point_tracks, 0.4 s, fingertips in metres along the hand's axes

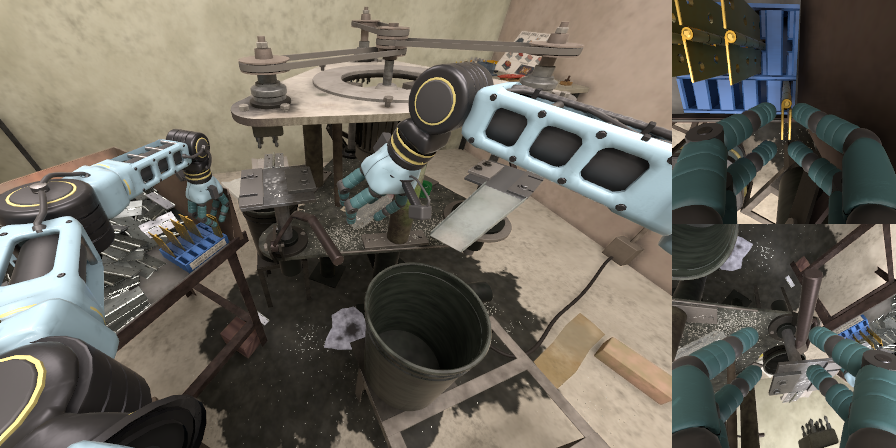R 47 -29 458, -35 49 80, -89 10 -45, 39, tips 19 -28 131, 19 28 131, -19 28 131, -19 -28 131. L -350 -17 741, -7 73 68, 50 -56 66, 12, tips 19 14 131, 19 -14 131, -19 -14 131, -19 11 131. Base. Head 29 40. Camera 572, 0 -76 -65
0: (398.7, 160.5, 0.362)
1: (375.4, 205.5, 0.472)
2: (347.0, 208.1, 0.445)
3 thumb: (0.019, -0.028, 0.131)
4 index: (0.019, 0.028, 0.131)
5 middle: (-0.019, 0.028, 0.131)
6 ring: (-0.019, -0.028, 0.131)
10: (200.3, 181.7, 0.660)
11: (216.8, 214.0, 0.752)
12: (207.8, 220.1, 0.731)
13 thumb: (0.019, 0.014, 0.131)
14 index: (0.019, -0.014, 0.131)
15 middle: (-0.019, -0.014, 0.131)
16 ring: (-0.019, 0.011, 0.131)
base: (0.000, 0.000, 0.000)
head: (0.499, 0.701)

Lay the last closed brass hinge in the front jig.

0: (399.0, 160.5, 0.363)
1: (375.7, 205.5, 0.473)
2: (347.2, 208.0, 0.446)
10: (203.0, 182.9, 0.665)
11: (217.6, 215.6, 0.754)
12: (210.4, 220.4, 0.737)
13 thumb: (0.019, 0.012, 0.131)
14 index: (0.019, -0.010, 0.132)
15 middle: (-0.019, -0.005, 0.131)
16 ring: (-0.019, 0.004, 0.131)
base: (0.000, 0.000, -0.001)
head: (0.500, 0.702)
